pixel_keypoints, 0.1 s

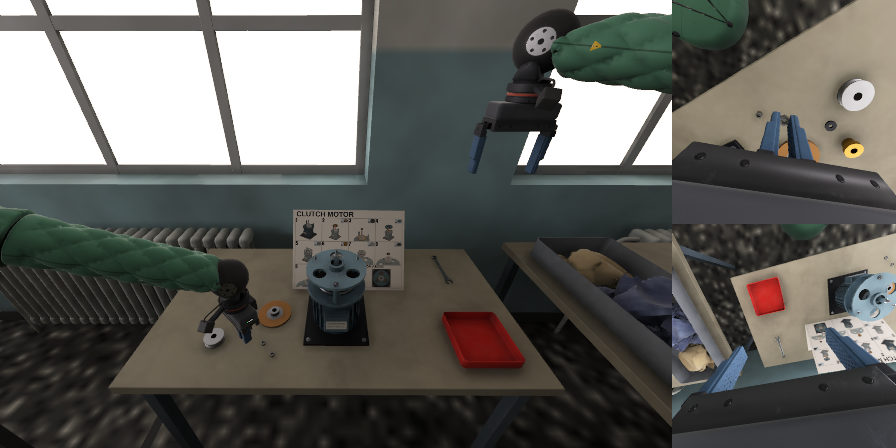R 344 -118 523, 0 86 51, -100 0 0, 110. L -247 303 688, 0 86 51, -75 -34 57, 12. Base. Head 0 30. Camera 705, 0 -86 -51

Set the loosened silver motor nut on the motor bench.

R686319503 L404642541411680534413688541 B500500500 E499500
